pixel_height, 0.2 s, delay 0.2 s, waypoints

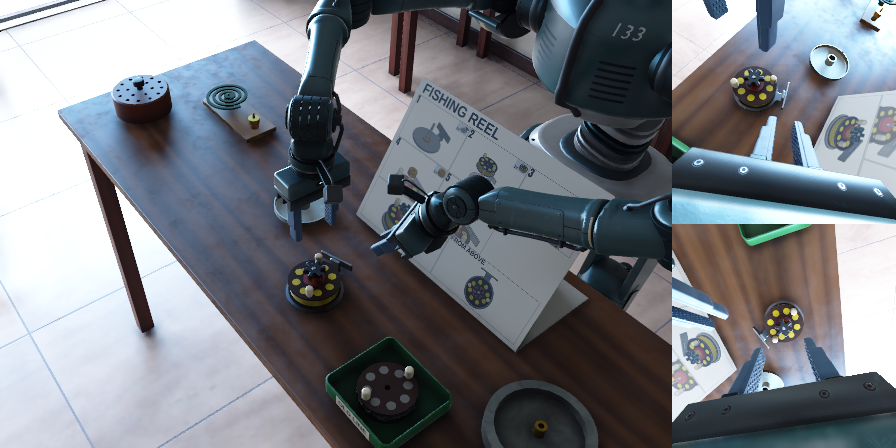R -34 780 815, 0 100 0, -82 0 -58, 56. L 84 832 825, -54 77 34, 52 0 85, 22. Base. Camera 949, 0 69 72, 100 0 0

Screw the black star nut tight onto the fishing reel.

done
